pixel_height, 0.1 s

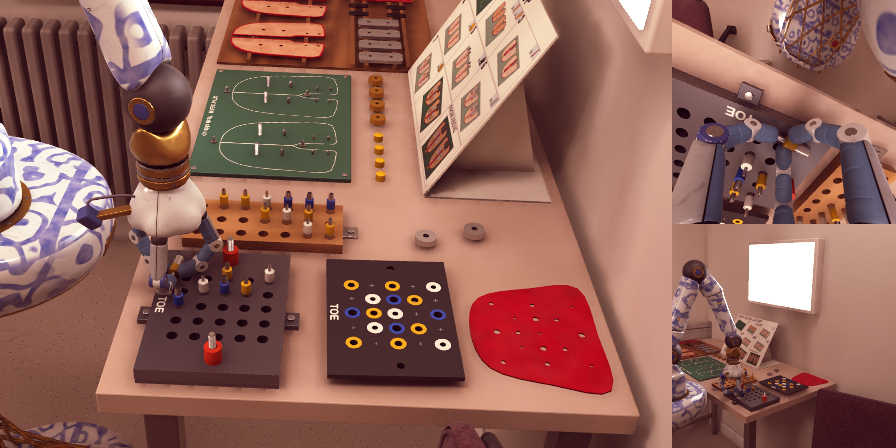R -173 682 824, 0 100 0, 10 0 99, 13, tips 0 -15 132, 12 7 132, -13 7 132. Base. Camera 702, 3 58 81, 100 -4 0

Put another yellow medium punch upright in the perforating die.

R172277022500500500497t500501500i498499499m502499499 B500500500
